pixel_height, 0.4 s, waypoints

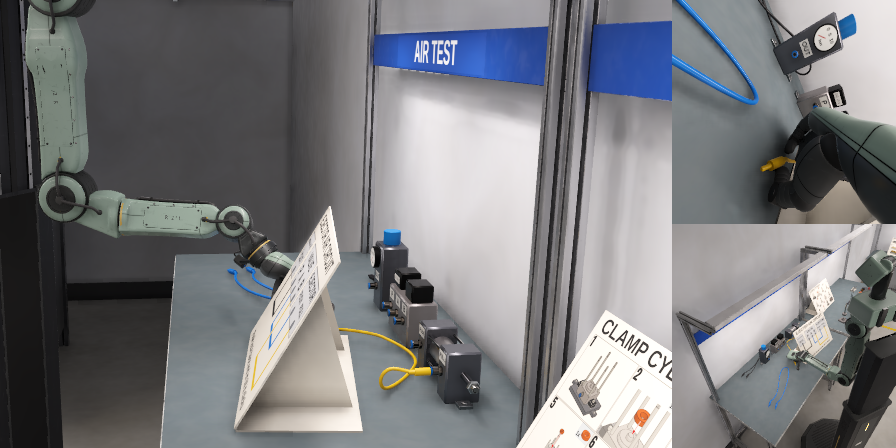R -50 564 1589, 13 88 -46, 98 -4 19, 13, tips 22 33 127, 24 78 128, 8 52 86, -13 48 77. Base. Camera 565, 1 21 98, 100 -3 0

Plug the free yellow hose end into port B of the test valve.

R308327000519476513501t500497502i499500503m500500503r500500503 B500500501
